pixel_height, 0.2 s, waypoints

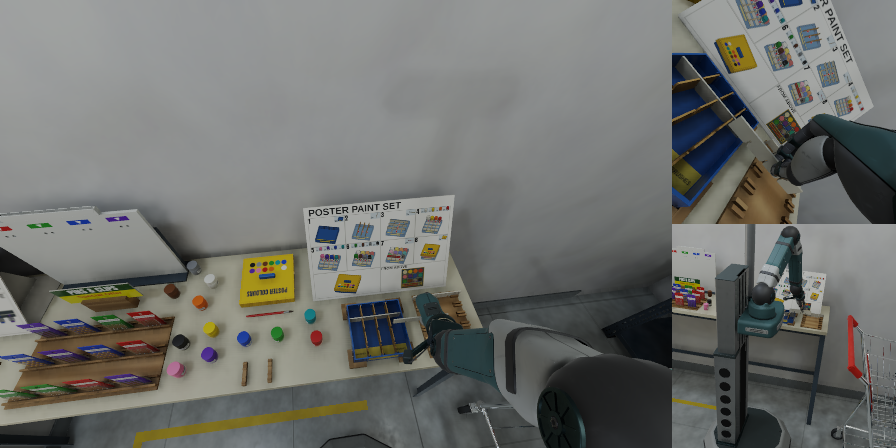R 241 741 273, 25 96 12, -10 -9 99, 0, tips 15 42 124, 21 53 125, 5 54 125. Base. Head 83 52. Camera 825, 0 78 62, 100 0 0

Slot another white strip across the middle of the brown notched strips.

R425315084t502519491i499487494m500493497 B447500500
